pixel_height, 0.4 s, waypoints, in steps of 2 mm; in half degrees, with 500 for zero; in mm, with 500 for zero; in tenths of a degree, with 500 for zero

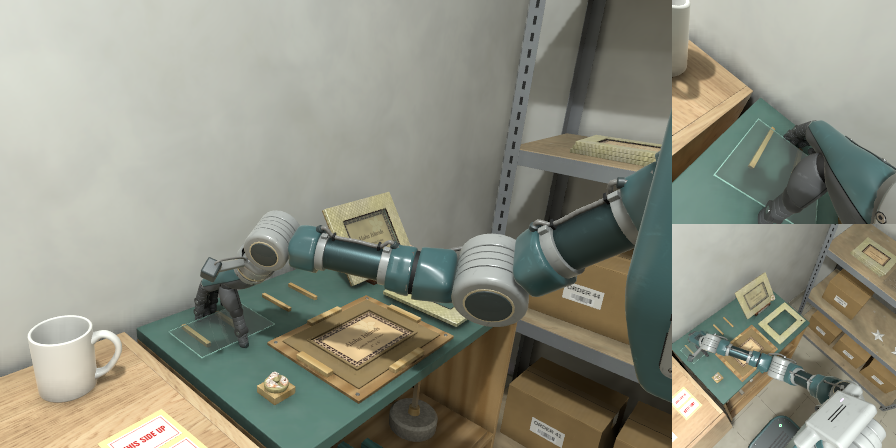R -176 481 787, -4 100 1, -76 -4 65, 96, tips 15 -15 122, 21 101 125, 4 100 125, -13 105 122, -28 94 108. Base. Camera 1273, 2 34 94, 100 -5 0

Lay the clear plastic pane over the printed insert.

R219321400500500500490t500503501i500498500m500499500r500500500l500501499 B500500500
